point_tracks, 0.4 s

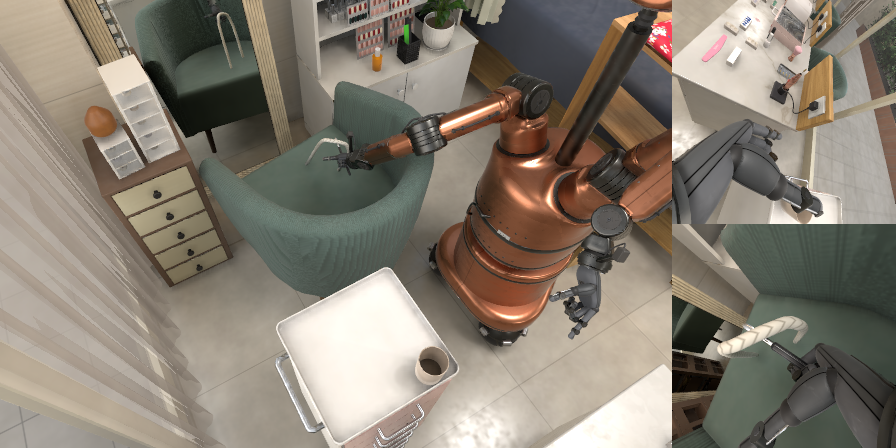R -17 -237 1752, -90 4 44, 44 -7 90, 50, tips 14 -25 96, 19 38 45, 4 37 42, -10 36 43. L 464 189 962, -83 55 -9, -51 -82 -27, 61, tips 13 11 103, 13 -89 104, 5 -36 62, -8 -34 56. Camera 1971, -3 -54 -84
0: (360.1, 156.2, 1.699)
1: (326.1, 158.8, 1.720)
2: (334.5, 159.9, 1.783)
3: (0.014, -0.025, 0.096)
4: (0.019, 0.038, 0.045)
5: (0.004, 0.037, 0.042)
6: (-0.010, 0.036, 0.043)
10: (608.0, 282.7, 0.973)
11: (554.6, 300.4, 0.952)
12: (569.7, 330.6, 0.973)
13: (0.013, 0.011, 0.103)
14: (0.013, -0.089, 0.104)
15: (0.005, -0.036, 0.062)
16: (-0.008, -0.034, 0.056)

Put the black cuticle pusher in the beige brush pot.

0: (361.3, 164.9, 1.685)
1: (327.3, 169.1, 1.710)
2: (336.4, 171.6, 1.772)
3: (0.015, -0.025, 0.096)
4: (0.019, 0.039, 0.044)
5: (0.004, 0.038, 0.042)
6: (-0.010, 0.037, 0.043)
10: (608.2, 282.8, 0.973)
11: (554.7, 300.4, 0.951)
12: (569.9, 330.7, 0.973)
13: (0.013, 0.011, 0.104)
